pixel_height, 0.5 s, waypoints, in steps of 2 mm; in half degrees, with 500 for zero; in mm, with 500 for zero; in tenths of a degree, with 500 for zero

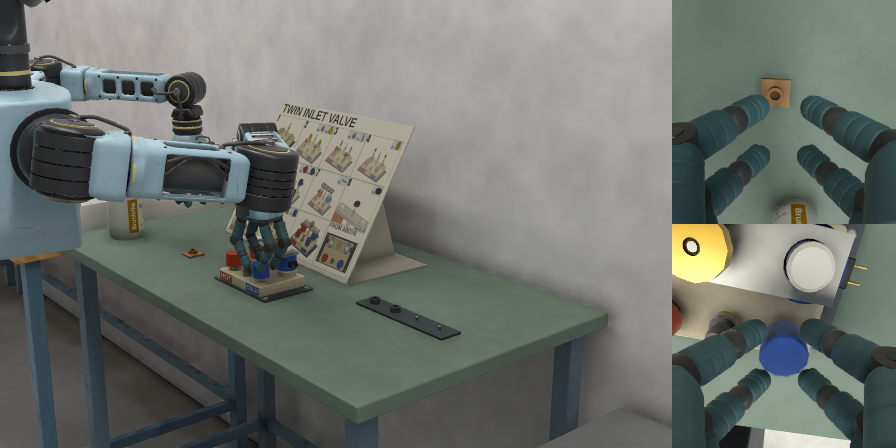R -141 515 1601, 0 100 -1, 77 0 -64, 18, tips 18 -17 131, 19 17 131, -19 17 131, -19 -17 131. L -300 451 1825, 0 100 0, -76 0 -66, 18, tips 18 17 131, 19 -17 131, -19 -17 131, -19 17 131. Base. Camera 1354, 0 27 96, 100 1 0

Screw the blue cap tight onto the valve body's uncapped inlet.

R260260419500496500489t500506500i500495500m500494500r500506500 L190197452500500500499t500500500i500500500m500499500r500500500 B500500500
